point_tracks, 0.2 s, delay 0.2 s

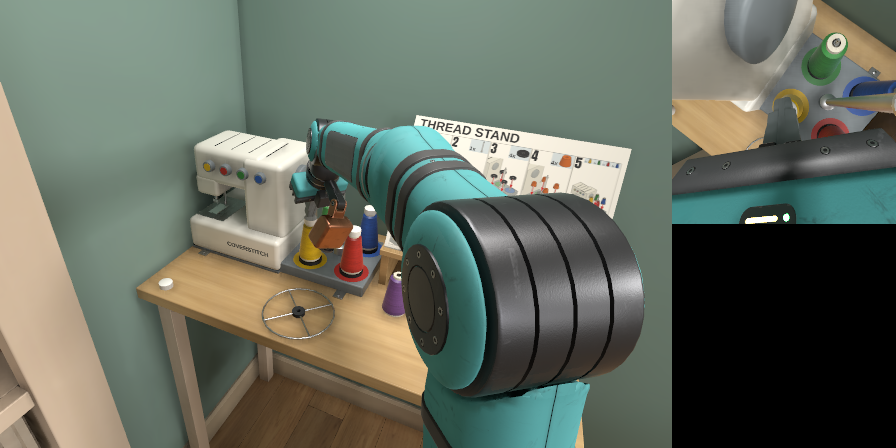R -58 -31 960, -23 53 82, 91 -18 37, 0. Base. Camera 632, 4 -86 -51
0: (320.0, 177.0, 0.862)
1: (305.3, 210.2, 0.956)
2: (313.5, 208.7, 0.964)
base: (0.000, 0.000, 0.000)

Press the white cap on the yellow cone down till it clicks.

0: (319.5, 183.9, 0.872)
1: (305.1, 216.6, 0.966)
2: (313.2, 215.1, 0.973)
